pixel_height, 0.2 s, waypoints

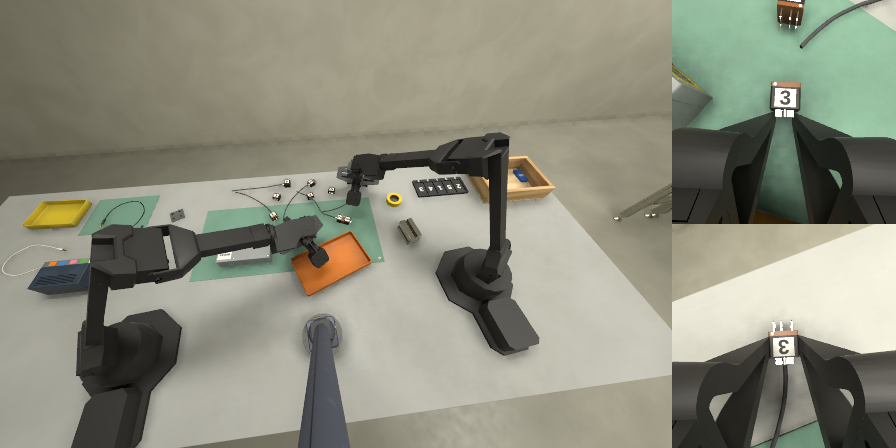R 89 640 632, 10 87 49, 98 0 -21, 24. L -142 642 382, -35 86 37, 74 1 67, 15. Camera 655, 0 83 56, 100 0 0

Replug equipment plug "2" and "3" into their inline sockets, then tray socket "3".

R358181021499500498495 L292236016499500501490
